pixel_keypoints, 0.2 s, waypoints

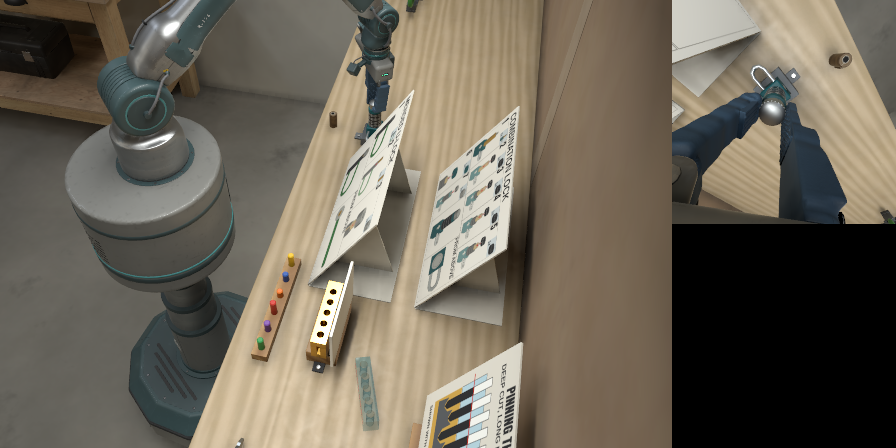R 99 -327 1661, 0 64 77, -34 -72 60, 28. Base. Camera 1200, -1 -64 -77

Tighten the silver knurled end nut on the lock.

R542259499538321502544309497 B500499500
